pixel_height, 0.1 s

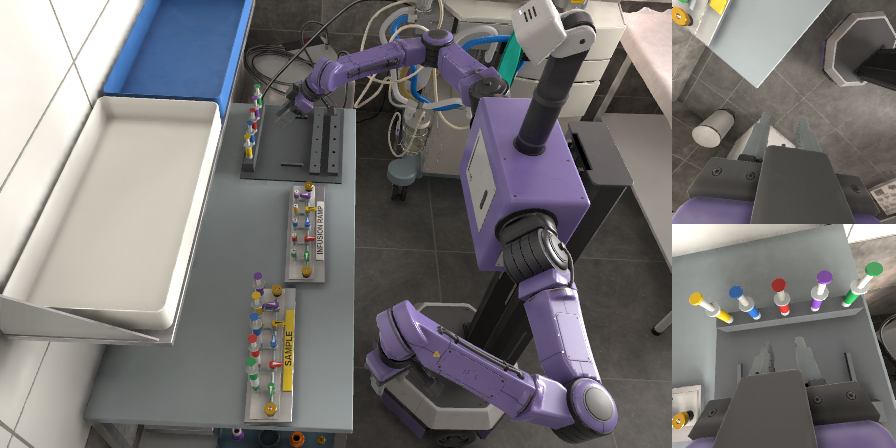R -122 1062 1264, -65 76 -1, -2 0 100, 32. L 140 998 423, 0 100 0, 86 0 52, 38. Camera 1159, 3 78 63, 100 -4 0

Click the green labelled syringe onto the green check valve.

R277104097500500520500 L387379162500500500500
